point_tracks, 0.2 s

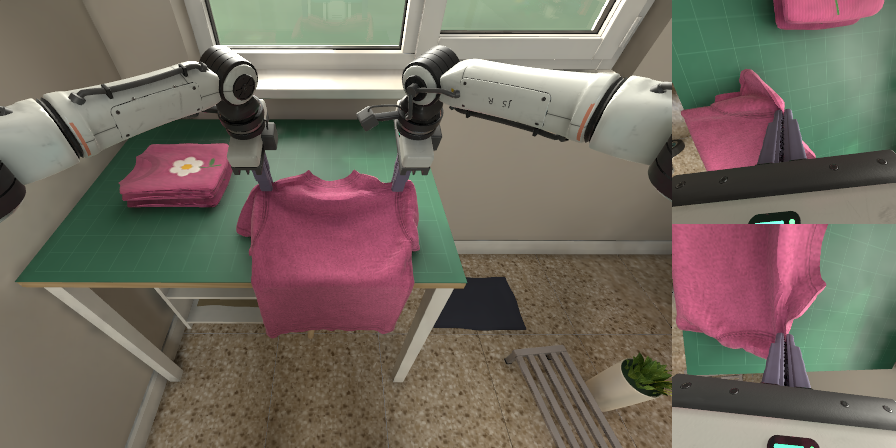R 130 -85 659, 0 45 89, 0 -89 45, 2. L -147 -86 659, 0 45 89, 0 -89 45, 2. Base. Head 0 48. Camera 1304, 0 -67 -74
0: (408.7, 144.2, 0.552)
1: (397.2, 187.3, 0.654)
2: (396.2, 178.4, 0.664)
10: (251.7, 143.7, 0.552)
11: (265.7, 178.0, 0.664)
12: (264.7, 186.8, 0.654)
base: (0.000, 0.000, 0.000)
head: (-0.001, 0.838)

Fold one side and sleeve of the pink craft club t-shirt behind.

0: (408.8, 144.5, 0.551)
1: (397.3, 187.0, 0.654)
2: (396.4, 179.1, 0.663)
10: (251.7, 144.6, 0.552)
11: (265.7, 179.1, 0.663)
12: (264.7, 187.0, 0.654)
